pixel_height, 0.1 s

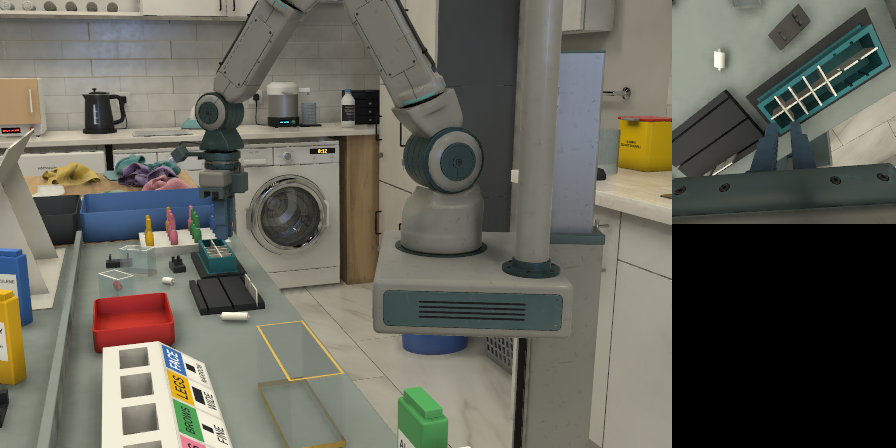R -212 296 1295, 0 100 0, 23 0 97, 13. Base. Camera 381, 0 21 98, 100 1 0

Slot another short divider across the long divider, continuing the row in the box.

R232237085499547500500
